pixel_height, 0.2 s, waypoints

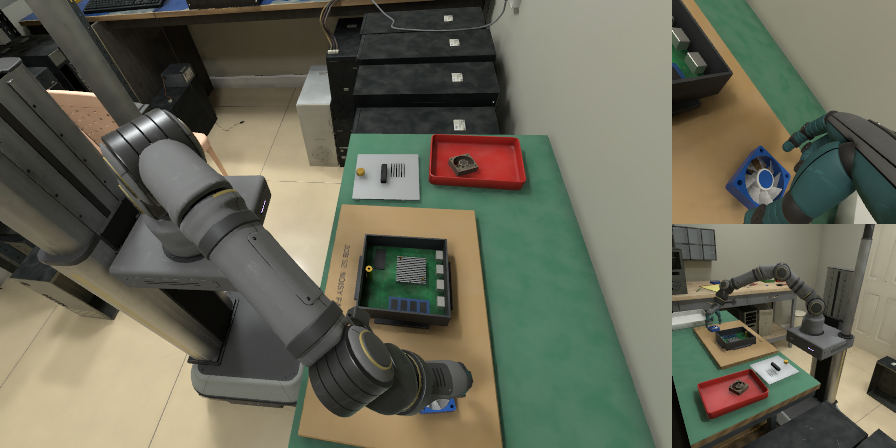R 82 521 102, 0 100 0, 100 0 6, 44, tips 12 1 104, 13 78 105, 5 36 62. Base. Camera 574, -9 79 61, 99 11 0

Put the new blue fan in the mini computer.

R433390036499499500496t500504500i499495500m500500500 B500499501
